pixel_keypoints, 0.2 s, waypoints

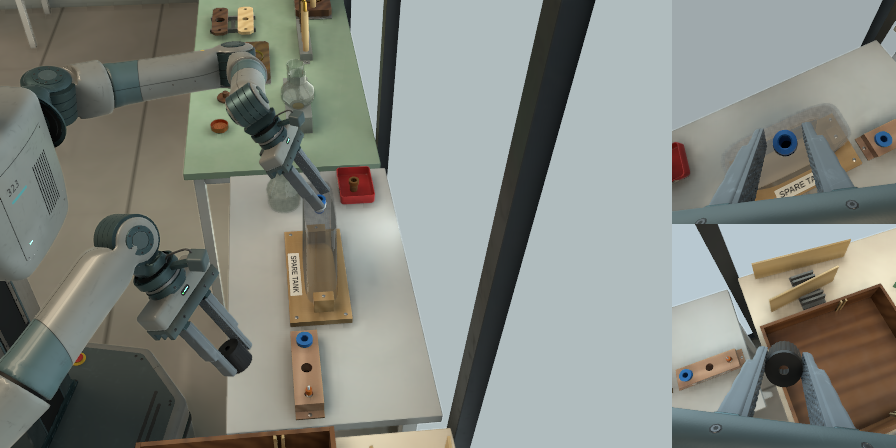R -158 205 1097, 50 71 49, -38 69 -61, 40. L -35 -60 1524, 55 68 49, -21 67 -71, 44. Camera 1272, 1 -72 -69

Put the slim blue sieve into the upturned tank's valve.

R352619499405676497391713503 L451396500480473498487441501
